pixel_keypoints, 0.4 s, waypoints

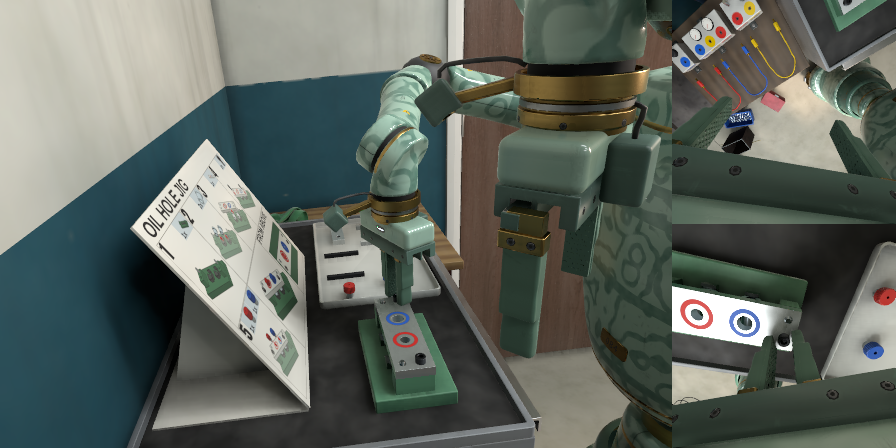R 90 98 672, 9 92 39, -49 -30 82, 19. L 153 48 329, 8 92 39, 65 -34 68, 110. Base. Camera 1388, -9 -92 -39

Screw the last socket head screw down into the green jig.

R557485500567605506555593494 L733347500 B500500500
